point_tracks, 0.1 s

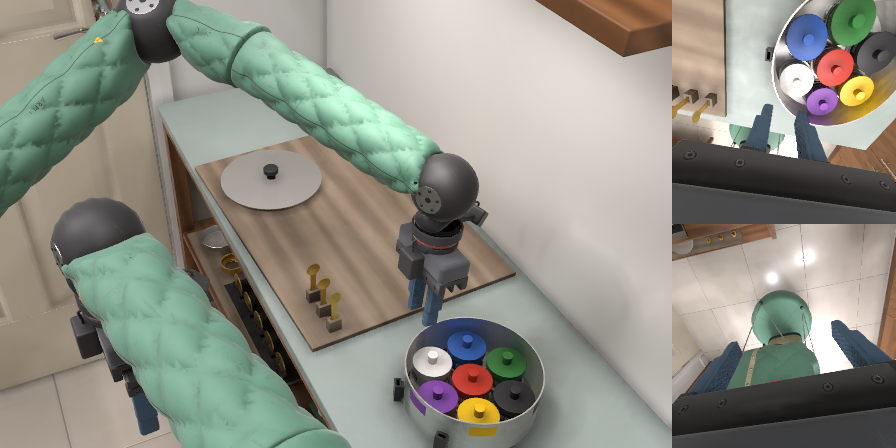R -228 179 905, -1 77 63, 45 57 -69, 110. L 125 122 1160, -7 82 57, 46 54 -71, 28. Base. Camera 975, 1 -77 -63
0: (114.1, 306.9, 0.828)
1: (116.3, 343.5, 0.949)
2: (148.7, 425.3, 0.860)
10: (433.6, 241.0, 1.091)
11: (430.9, 318.3, 1.143)
12: (413.0, 297.8, 1.177)
base: (0.000, 0.000, 0.000)

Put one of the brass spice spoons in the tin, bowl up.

0: (113.9, 306.2, 0.829)
1: (116.2, 342.9, 0.950)
2: (148.5, 424.5, 0.861)
10: (401.7, 219.2, 1.100)
11: (401.7, 295.8, 1.155)
12: (384.9, 275.9, 1.188)
